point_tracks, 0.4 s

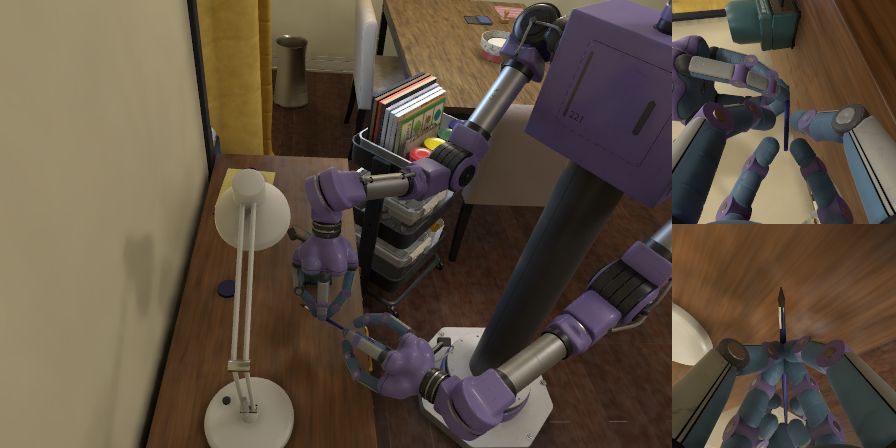R -30 187 1052, -6 93 36, 100 6 1, 2, tips 0 -11 179, 11 -1 179, 0 11 179, -11 0 180. L 40 230 991, -71 -32 63, 52 37 77, 23, tips 0 22 179, 25 0 179, 0 -21 179, -23 0 179. Camera 926, 8 -73 -68
0: (324.1, 259.0, 1.009)
1: (316.3, 308.5, 1.052)
2: (326.5, 309.1, 1.052)
3: (0.000, -0.011, 0.179)
4: (0.011, -0.001, 0.179)
5: (0.000, 0.011, 0.179)
6: (-0.011, 0.000, 0.180)
10: (400.9, 364.2, 0.916)
11: (359.2, 337.0, 1.008)
12: (349.1, 333.1, 0.975)
13: (0.000, 0.022, 0.179)
14: (0.025, 0.000, 0.179)
15: (0.000, -0.021, 0.179)
16: (-0.023, 0.000, 0.179)

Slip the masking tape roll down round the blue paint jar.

0: (324.1, 259.0, 1.009)
1: (316.8, 308.6, 1.052)
2: (326.0, 309.1, 1.052)
3: (0.000, -0.007, 0.177)
4: (0.004, 0.000, 0.176)
5: (0.000, 0.003, 0.176)
6: (-0.003, 0.000, 0.175)
10: (400.7, 364.2, 0.916)
11: (357.2, 336.3, 1.002)
12: (350.8, 333.9, 0.981)
13: (0.000, 0.014, 0.179)
14: (0.016, 0.000, 0.179)
15: (0.000, -0.012, 0.179)
16: (-0.014, 0.000, 0.179)
